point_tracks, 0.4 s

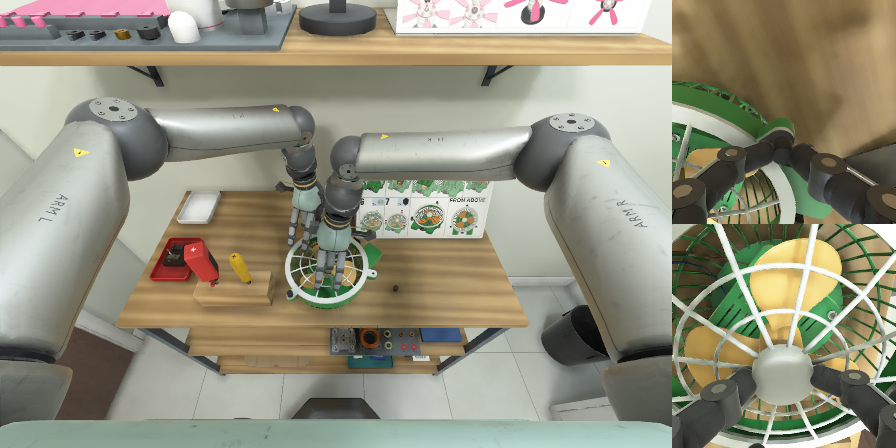R -22 90 675, -16 67 73, 2 74 -67, 32, tips 0 -26 144, 23 78 145, 0 24 145, -23 77 145. L -59 -3 755, 11 67 73, 45 -69 56, 8, tips 0 13 143, 23 -96 134, 0 -13 146, -23 -99 132. Base. Head 0 50. Camera 696, 0 -64 -77
0: (333.8, 227.5, 0.587)
1: (326.6, 249.5, 0.692)
2: (326.4, 266.2, 0.657)
3: (0.000, -0.026, 0.144)
4: (0.023, 0.078, 0.145)
5: (0.000, 0.024, 0.145)
6: (-0.023, 0.077, 0.145)
10: (307.0, 190.4, 0.666)
11: (317.1, 218.5, 0.763)
12: (312.3, 225.2, 0.747)
13: (0.000, 0.013, 0.143)
14: (0.023, -0.096, 0.134)
15: (0.000, -0.013, 0.146)
16: (-0.023, -0.099, 0.132)
base: (0.000, 0.000, 0.000)
head: (0.001, 0.874)

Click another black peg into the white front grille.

0: (333.7, 230.9, 0.596)
1: (326.8, 254.4, 0.697)
2: (326.7, 266.2, 0.672)
3: (0.000, 0.006, 0.129)
4: (0.023, 0.079, 0.145)
5: (0.000, -0.024, 0.119)
6: (-0.023, 0.078, 0.144)
10: (306.9, 194.9, 0.678)
11: (316.0, 223.4, 0.771)
12: (312.6, 228.1, 0.759)
13: (0.000, 0.004, 0.141)
14: (0.023, -0.095, 0.136)
15: (0.000, 0.004, 0.140)
16: (-0.023, -0.097, 0.134)
